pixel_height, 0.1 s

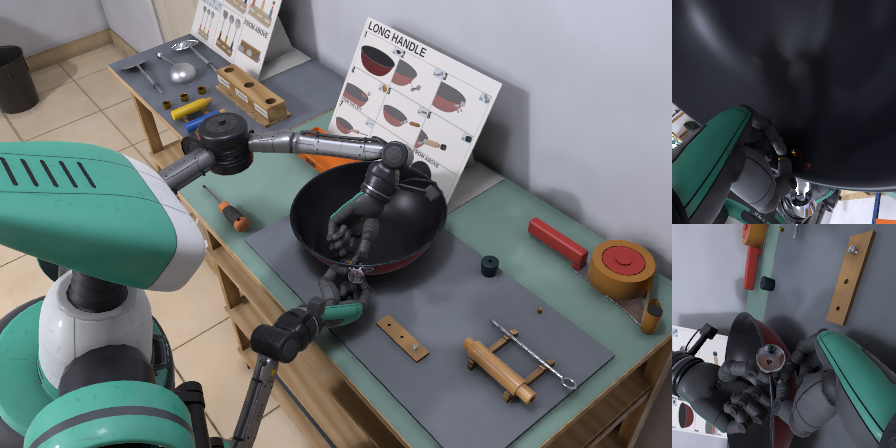R -44 871 812, 15 -8 99, 82 57 -7, 0, tips 17 36 106, 19 54 108, 6 44 68, -10 41 60, -22 41 55. L -44 867 812, -26 37 -89, 57 -69 -45, 0, tips 18 -36 106, 19 -55 108, 6 -44 69, -10 -40 61, -21 -40 55. Base. Camera 952, -5 68 73, 100 8 0

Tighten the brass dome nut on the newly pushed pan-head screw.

R349268081t500502498i500498499m500500501r500500500l500500500 L349267084488517459500t500497499i500503498m500500497r500500498l500499498 B500500500
